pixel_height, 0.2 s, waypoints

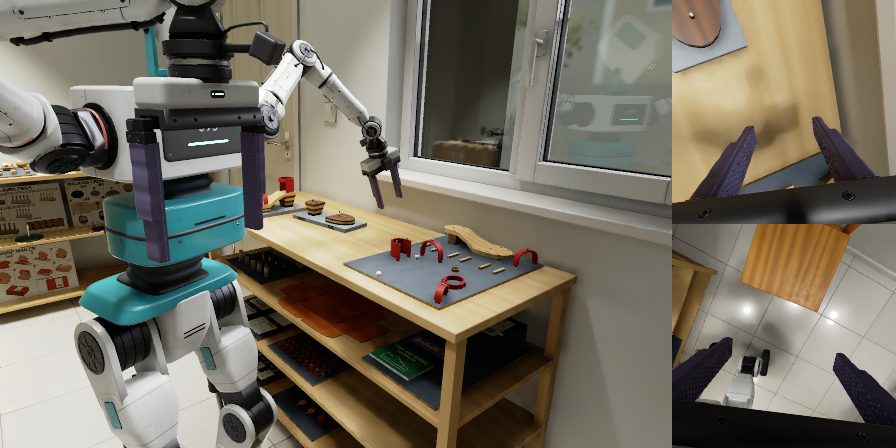R -140 153 490, 0 100 0, -55 0 -83, 128. L 187 343 1493, 29 93 21, 79 -36 50, 72. Base. Camera 472, 0 28 96, 100 -1 0

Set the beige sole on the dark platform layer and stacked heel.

R210231319 L389199129500500500500 B508500498
